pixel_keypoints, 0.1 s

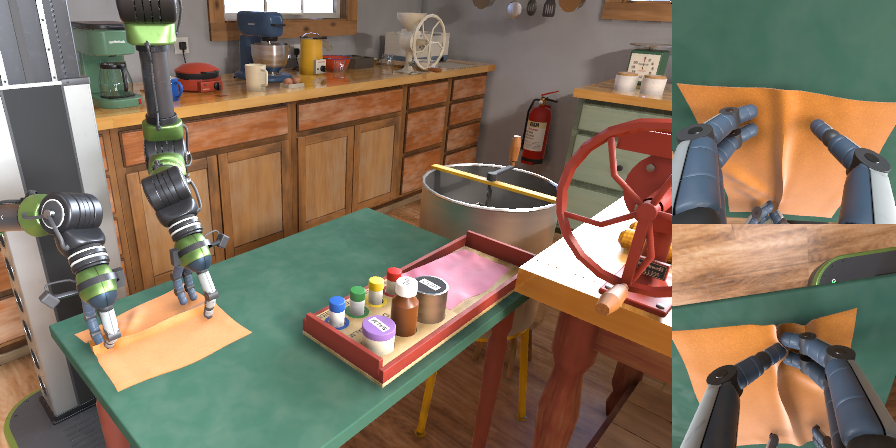R -409 209 900, -2 91 41, -67 -32 67, 0, tips 0 -6 141, 12 5 144, -12 5 143. L -278 159 1010, -2 91 41, 71 30 -64, 58, tips 0 38 145, 12 -37 146, -12 -37 147. Base. Camera 582, 2 -91 -41

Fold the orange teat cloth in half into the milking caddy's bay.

R261587500274677500270669500t500515492i500487493m500489494 L356540501373631499352607503t500500500i500499500m500499500 B500500500
